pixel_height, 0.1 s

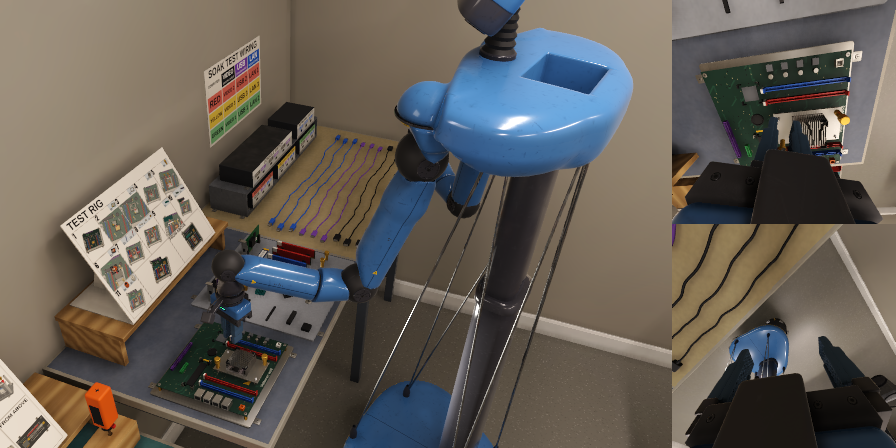R 323 1082 1772, 0 100 0, 77 0 64, 94. L -206 1086 1036, -1 100 0, 79 1 -61, 19. Base. Camera 1178, 3 58 82, 100 -5 0

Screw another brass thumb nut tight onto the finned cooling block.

R410187095500500500500 L246320090500495499503 B500500500
